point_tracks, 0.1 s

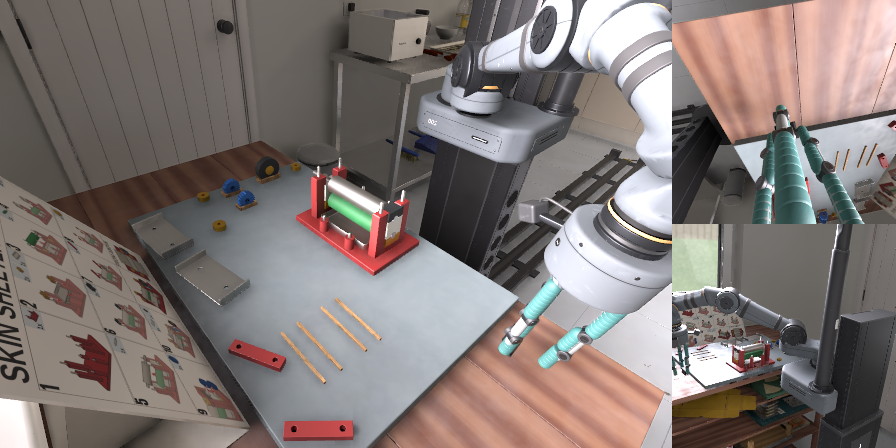R 253 156 485, -14 73 67, -28 62 -73, 44. Base. Camera 467, 3 -80 -60
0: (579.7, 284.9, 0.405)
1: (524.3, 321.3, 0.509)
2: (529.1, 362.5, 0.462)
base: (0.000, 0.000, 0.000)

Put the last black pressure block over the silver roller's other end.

0: (572.9, 277.6, 0.404)
1: (527.5, 321.2, 0.502)
2: (521.6, 350.8, 0.467)
